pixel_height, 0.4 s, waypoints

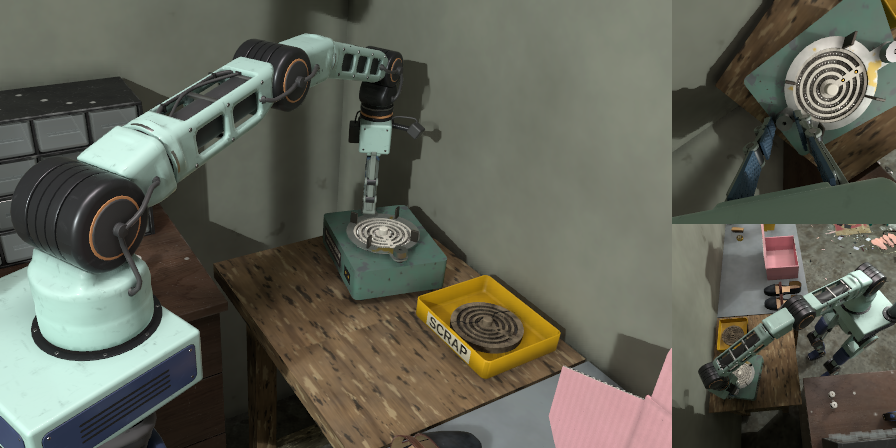R 101 679 1259, 0 100 0, -5 0 -100, 35. Base. Camera 792, 2 51 86, 100 -5 0

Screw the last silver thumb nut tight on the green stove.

R368198113500390500500 B500500500
